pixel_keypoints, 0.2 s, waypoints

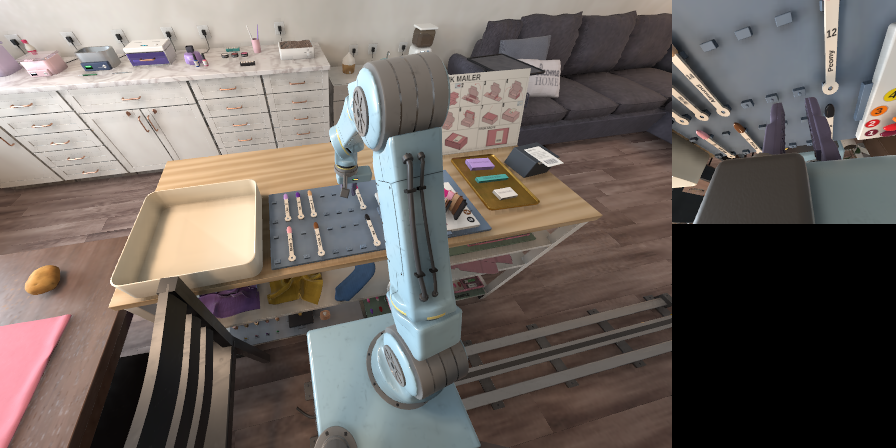R 30 -103 754, 0 63 78, 99 -12 10, 22. Camera 607, 0 -62 -78

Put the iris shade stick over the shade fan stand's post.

R490409509485456508497453508
